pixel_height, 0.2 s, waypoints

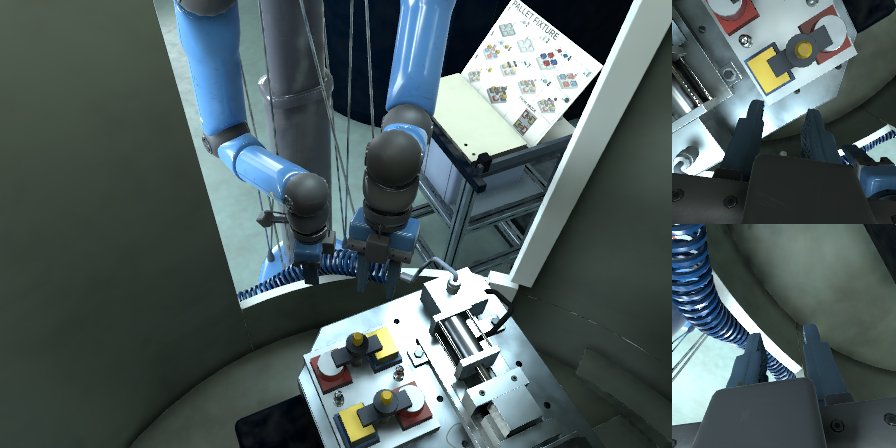R -49 878 595, 1 100 -1, -12 -1 -99, 34. L 61 699 446, -6 96 -27, -95 3 31, 35. Base. Camera 1252, 0 78 63, 100 0 0

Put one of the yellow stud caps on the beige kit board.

R312269374500500500500 L368303552515504496500 B500500500
